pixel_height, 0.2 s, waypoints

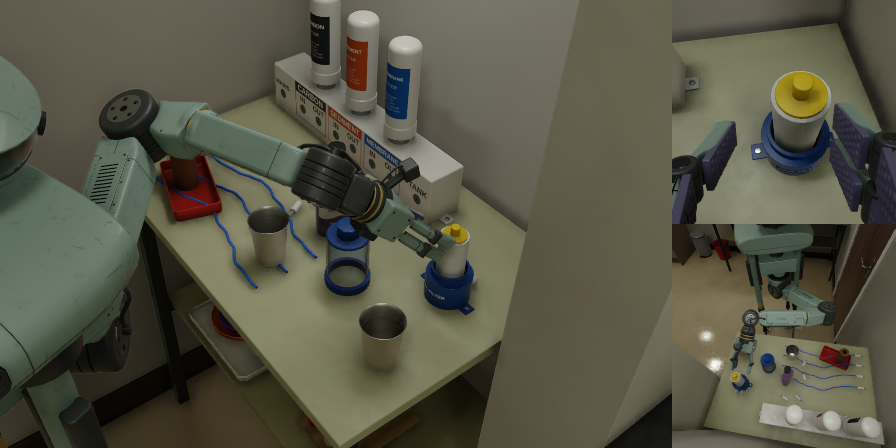R 145 814 885, 65 69 32, 44 0 -90, 66. Base. Camera 963, 0 67 74, 100 0 0

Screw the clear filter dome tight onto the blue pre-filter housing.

R385212168475488545500 B500501500
